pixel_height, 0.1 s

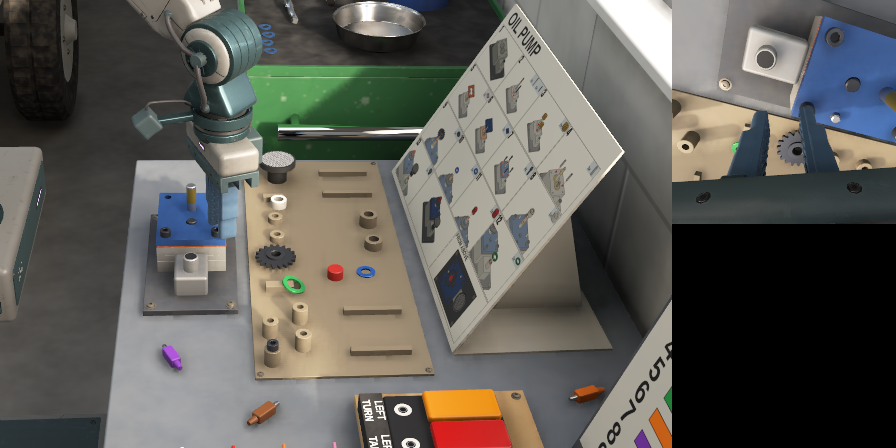R -100 683 1079, 0 100 0, -45 0 89, 23. Base. Camera 766, 3 53 85, 100 -5 0

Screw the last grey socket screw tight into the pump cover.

R229234082500451500504 B500500500
